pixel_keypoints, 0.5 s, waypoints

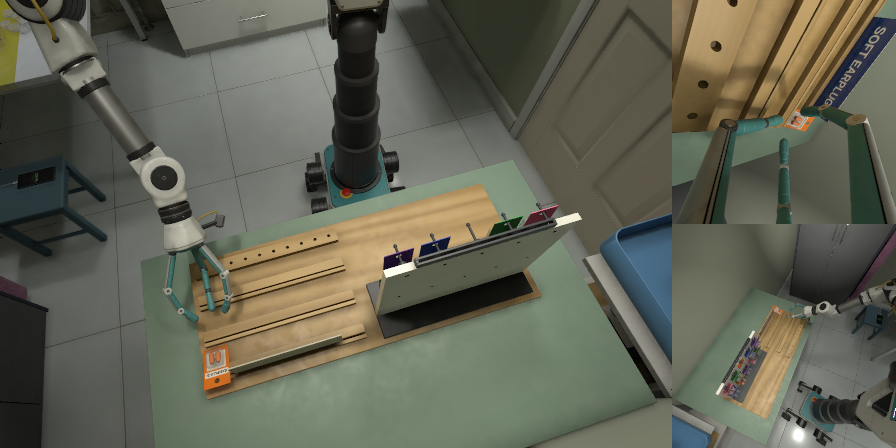R -268 180 853, 23 93 28, 16 24 -96, 40, tips 0 -9 200, 31 17 200, -30 17 200. Base. Camera 889, -4 -44 -90

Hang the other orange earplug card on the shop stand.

R350556439372614467370641470t500500500i501500500 B500500500
